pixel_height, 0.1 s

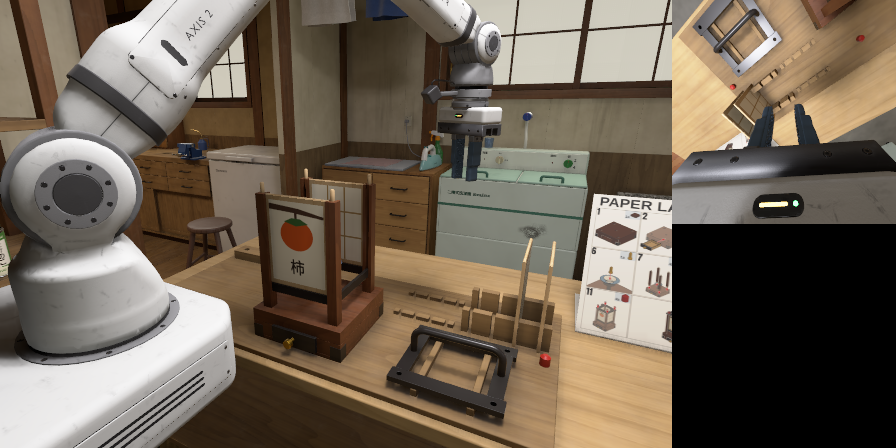R 241 145 768, 0 100 0, -48 0 87, 26. Base. Camera 482, 0 30 95, 100 2 0

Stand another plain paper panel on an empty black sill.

R495189307501474499500
